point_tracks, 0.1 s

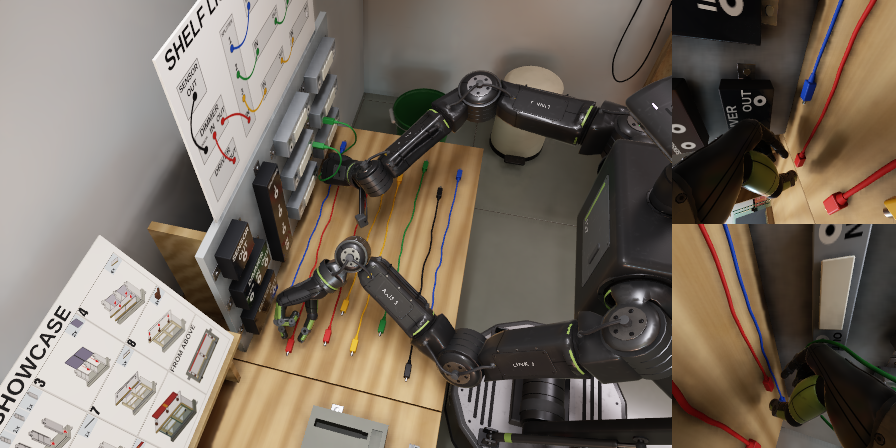R 16 -127 1378, 18 -14 97, -98 -14 16, 20, tips 15 22 124, 15 71 126, 7 43 74, -10 40 66, -22 39 59. L -91 232 1117, -13 98 15, 97 16 -18, 10, tips 15 -29 124, 15 -64 125, 6 -44 75, -10 -40 66, -22 -39 60. Base. Camera 1066, -5 -60 -80
0: (332.4, 176.3, 1.261)
1: (348.7, 174.9, 1.375)
2: (333.5, 172.9, 1.381)
3: (0.015, 0.022, 0.124)
4: (0.015, 0.071, 0.126)
5: (0.007, 0.043, 0.074)
6: (-0.010, 0.040, 0.066)
7: (-0.022, 0.039, 0.059)
10: (298.9, 278.3, 1.099)
11: (298.8, 334.8, 1.115)
12: (284.9, 332.0, 1.120)
13: (0.015, -0.029, 0.124)
14: (0.015, -0.064, 0.125)
15: (0.006, -0.044, 0.075)
16: (-0.010, -0.040, 0.066)
17: (-0.022, -0.039, 0.060)
base: (0.000, 0.000, 0.000)

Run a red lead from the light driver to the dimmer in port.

0: (332.5, 176.9, 1.263)
1: (346.8, 175.4, 1.377)
2: (334.7, 173.6, 1.382)
3: (0.015, 0.028, 0.124)
4: (0.015, 0.065, 0.126)
7: (-0.021, 0.039, 0.059)
10: (298.5, 278.7, 1.101)
11: (298.5, 335.1, 1.117)
12: (284.6, 332.3, 1.122)
13: (0.015, -0.028, 0.124)
15: (0.007, -0.044, 0.074)
16: (-0.010, -0.040, 0.067)
17: (-0.022, -0.039, 0.059)
